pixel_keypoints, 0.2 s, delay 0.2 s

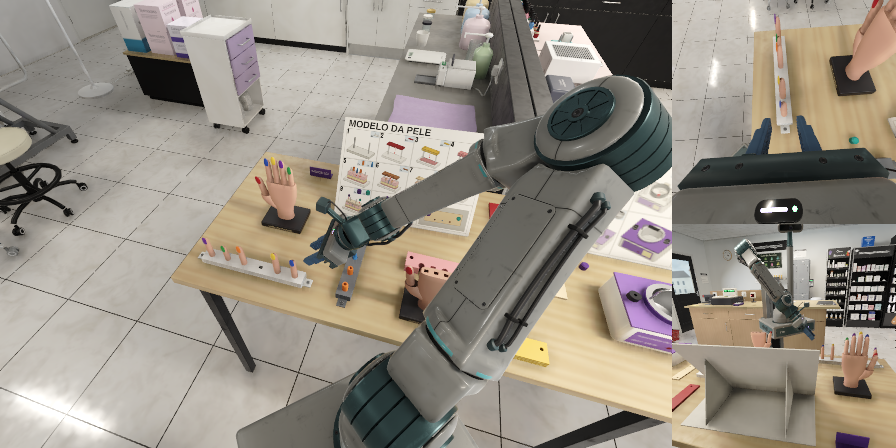R -55 69 778, -63 35 70, 29 -73 62, 36. Base. Head -25 47. Camera 762, 0 -68 -73

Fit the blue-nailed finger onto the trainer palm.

R493516515 B500500500 E500500
